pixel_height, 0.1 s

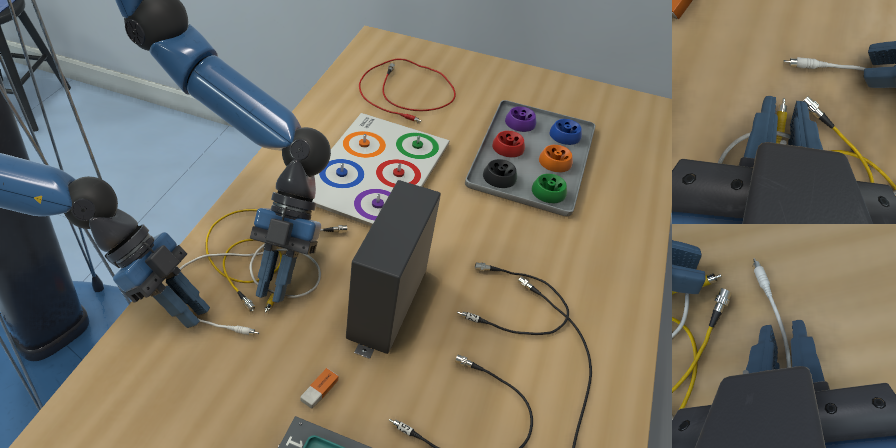R -186 825 650, 63 71 -31, -44 0 -90, 17. L -70 816 689, -22 74 -63, -95 -1 32, 17. Base. Camera 846, 3 70 72, 100 -4 0

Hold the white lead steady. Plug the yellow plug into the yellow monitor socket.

R194314017500501500483 L271293021499500499500
